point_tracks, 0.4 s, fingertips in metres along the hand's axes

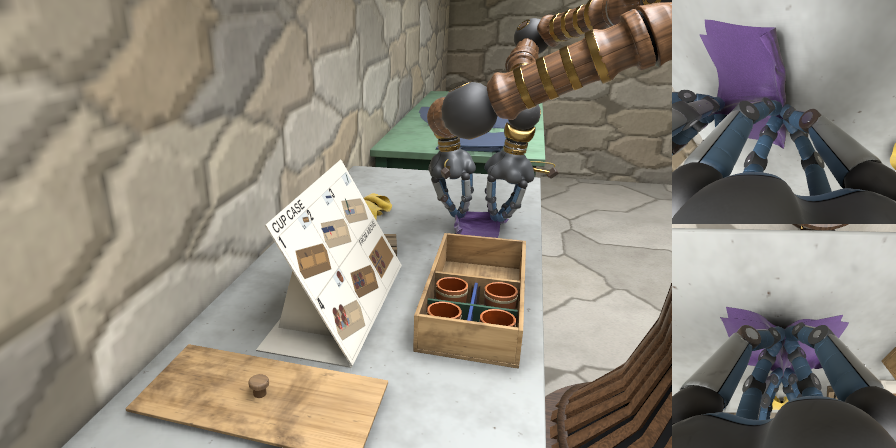R 452 -29 1558, -11 90 42, -88 10 -46, 0, tips 0 -10 179, 12 1 179, 2 9 182, -14 -3 180. L 342 -39 1593, 17 93 33, -88 29 -37, 0, tips 0 5 180, 15 -2 181, 0 -14 181, -13 -1 179. Base. Camera 624, -3 -93 -38
0: (507.7, 172.0, 1.508)
1: (500.1, 212.3, 1.562)
2: (494.7, 212.9, 1.553)
3 thumb: (0.000, -0.010, 0.179)
4 index: (0.012, 0.001, 0.179)
5 middle: (0.002, 0.009, 0.182)
6 ring: (-0.014, -0.003, 0.180)
10: (450.9, 168.9, 1.553)
11: (452.3, 210.4, 1.589)
12: (457.9, 208.4, 1.597)
13 thumb: (0.000, 0.005, 0.180)
14 index: (0.015, -0.002, 0.181)
15 middle: (0.000, -0.014, 0.181)
16 ring: (-0.013, -0.001, 0.179)
base: (0.000, 0.000, 0.000)

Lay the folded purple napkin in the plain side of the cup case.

0: (508.2, 168.2, 1.503)
1: (500.6, 208.7, 1.558)
2: (495.2, 209.4, 1.549)
3 thumb: (0.000, 0.015, 0.161)
4 index: (-0.024, 0.000, 0.151)
5 middle: (0.000, -0.032, 0.150)
6 ring: (0.023, 0.000, 0.152)
10: (450.2, 165.3, 1.550)
11: (451.8, 207.0, 1.585)
12: (457.4, 205.0, 1.593)
13 thumb: (0.000, -0.023, 0.161)
14 index: (-0.024, 0.000, 0.151)
15 middle: (0.000, 0.027, 0.150)
16 ring: (0.022, 0.000, 0.152)
